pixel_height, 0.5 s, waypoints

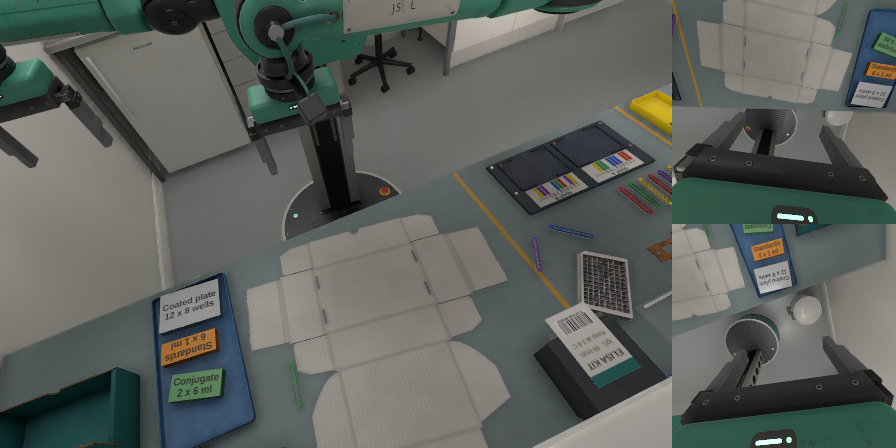R -464 312 401, 0 100 0, -97 0 -22, 110. L -93 370 390, 0 100 0, -97 0 -22, 110. Base. Camera 689, -12 81 57, 99 14 0

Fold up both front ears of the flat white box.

R066146377500500500500 L331163292500520500465 B500499500
